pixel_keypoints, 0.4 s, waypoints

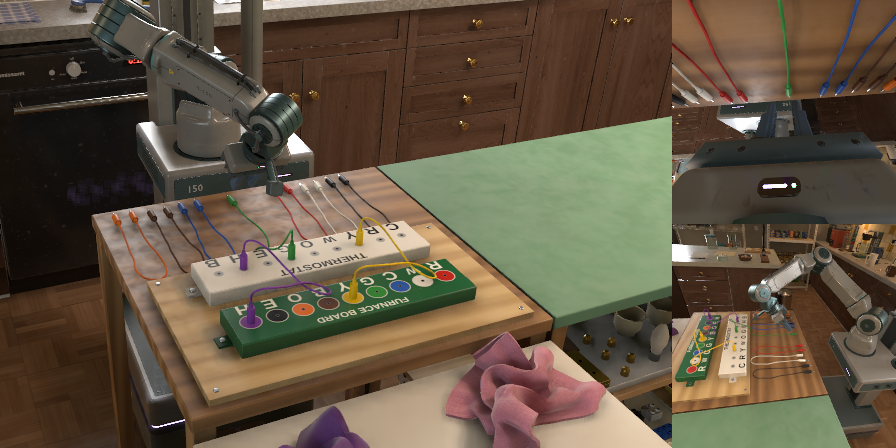R -173 -79 1578, -33 41 85, -88 18 -43, 22. Base. Camera 770, 5 -87 -49

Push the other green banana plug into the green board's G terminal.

R419446522408459524388465524 B500500500
